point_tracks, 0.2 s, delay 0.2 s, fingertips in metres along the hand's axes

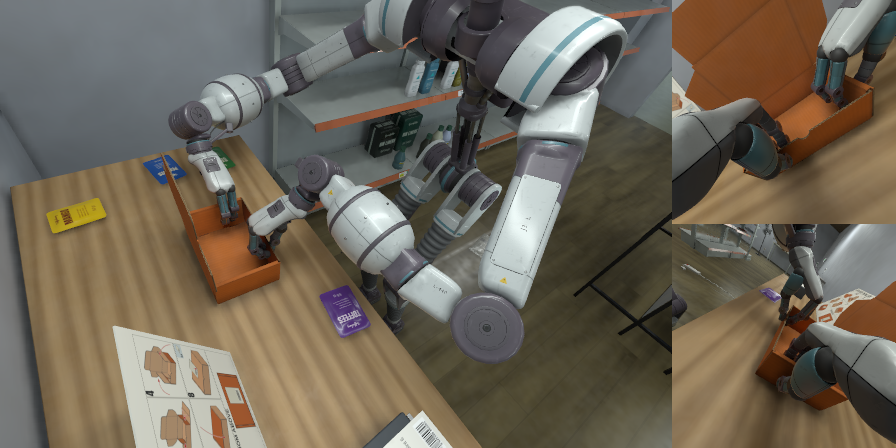R -312 -38 994, -8 76 65, 54 58 -61, 17, tips 22 52 152, 30 89 154, 5 89 154. L -176 59 909, -16 68 72, 86 -27 44, 0, tips 22 -48 152, 32 -66 154, 5 -66 154. Base. Camera 1562, 14 -67 -73
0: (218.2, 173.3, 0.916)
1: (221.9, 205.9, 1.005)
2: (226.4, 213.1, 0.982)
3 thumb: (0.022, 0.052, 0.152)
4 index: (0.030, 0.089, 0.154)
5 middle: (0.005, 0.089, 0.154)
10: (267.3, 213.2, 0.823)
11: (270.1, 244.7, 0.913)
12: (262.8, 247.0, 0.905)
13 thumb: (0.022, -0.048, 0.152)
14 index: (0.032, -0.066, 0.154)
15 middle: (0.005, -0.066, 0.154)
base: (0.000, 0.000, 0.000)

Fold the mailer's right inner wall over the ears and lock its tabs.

0: (216.8, 171.5, 0.924)
1: (222.8, 207.8, 1.002)
2: (225.2, 211.2, 0.989)
3 thumb: (0.025, 0.075, 0.142)
4 index: (0.029, 0.072, 0.150)
5 middle: (0.006, 0.082, 0.151)
10: (266.9, 213.5, 0.825)
11: (269.9, 244.8, 0.915)
12: (262.6, 247.1, 0.907)
13 thumb: (0.023, -0.072, 0.142)
14 index: (0.030, -0.051, 0.147)
15 middle: (0.006, -0.060, 0.151)
